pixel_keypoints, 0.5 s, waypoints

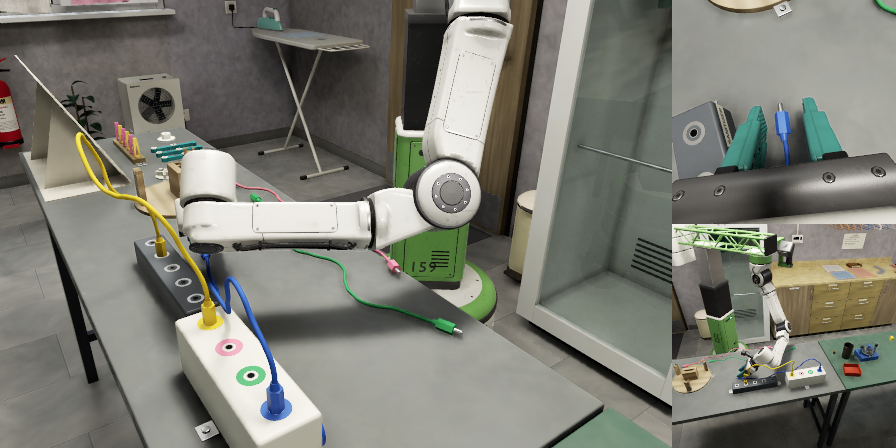R -229 18 965, -23 35 91, 95 -14 29, 38. Base. Camera 1300, 0 -90 -43

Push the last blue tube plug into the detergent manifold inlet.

R373502514367538519378534507 B500500500
